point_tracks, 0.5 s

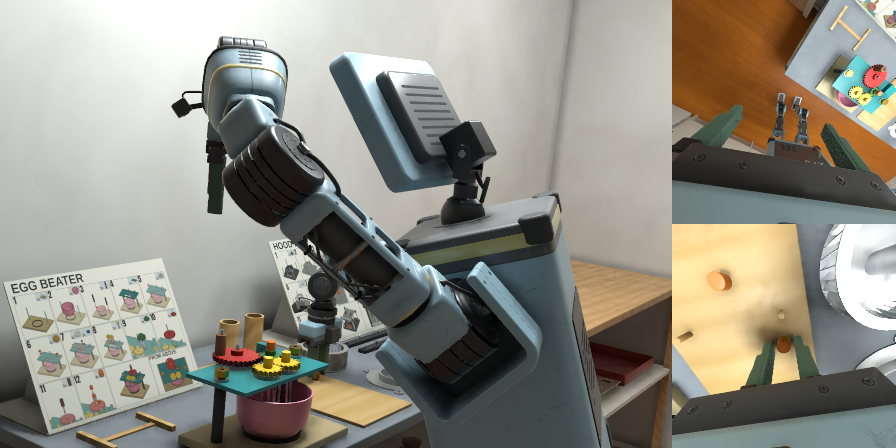R -45 340 2229, -9 98 16, 57 -8 82, 28. L -159 -34 1449, -9 98 16, 26 -13 96, 110. Base. Camera 1544, 9 -98 -16
0: (320.3, 319.7, 2.210)
1: (309.6, 372.0, 2.209)
2: (321.7, 367.7, 2.249)
10: (235.5, 120.4, 1.430)
11: (244.6, 195.6, 1.512)
12: (213.0, 205.0, 1.387)
base: (0.000, 0.000, 0.000)

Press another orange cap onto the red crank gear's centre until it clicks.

0: (320.2, 321.4, 2.211)
1: (309.5, 373.6, 2.210)
2: (321.6, 369.4, 2.249)
10: (235.7, 120.2, 1.430)
11: (244.8, 195.4, 1.511)
12: (213.2, 204.8, 1.387)
